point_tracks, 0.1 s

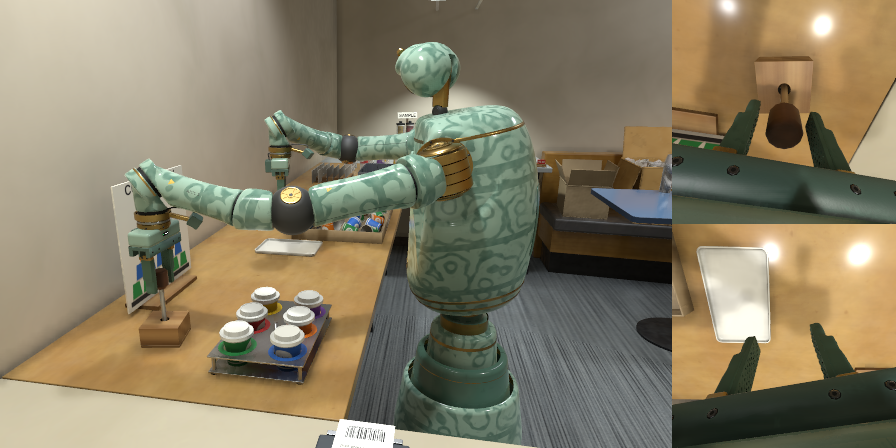R -162 -80 1439, 0 96 28, 5 27 -96, 55. L -363 120 992, 0 96 28, -24 27 -93, 50. Base. Camera 518, -1 -96 -28
0: (279.6, 156.2, 1.406)
1: (281.7, 193.5, 1.475)
2: (280.4, 199.0, 1.403)
10: (153.3, 225.2, 0.959)
11: (149.3, 287.5, 0.960)
12: (168.9, 274.6, 1.025)
base: (0.000, 0.000, 0.000)

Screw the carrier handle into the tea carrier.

10: (153.1, 225.2, 0.958)
11: (152.9, 285.1, 0.970)
12: (165.4, 276.9, 1.012)
